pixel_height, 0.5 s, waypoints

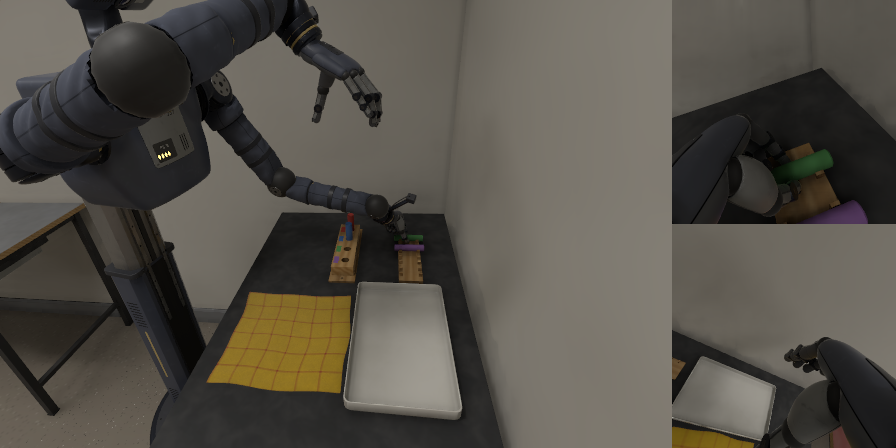R 7 161 674, 0 100 0, 95 0 -32, 96, tips 15 -12 123, 21 106 124, 4 106 125, -13 107 122, -28 104 102. L 197 660 1018, 42 91 -6, -13 0 -99, 8, tips 16 -29 124, 15 -61 125, 6 -44 73, -10 -41 64, -21 -39 58. Camera 685, -3 50 86, 100 7 0

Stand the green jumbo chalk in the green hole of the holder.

R344116524 L405234032500500500492t500493498i501507498m500500494r500500494l501499495
